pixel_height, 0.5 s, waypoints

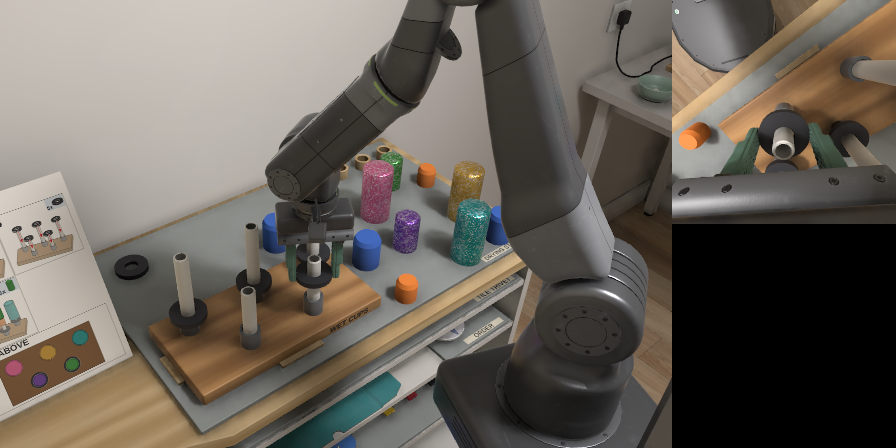R -10 722 806, 1 100 0, -99 1 -15, 56. Base. Camera 839, 2 62 79, 100 -3 0

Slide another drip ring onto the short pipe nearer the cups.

R313289074500500500490 B500500500
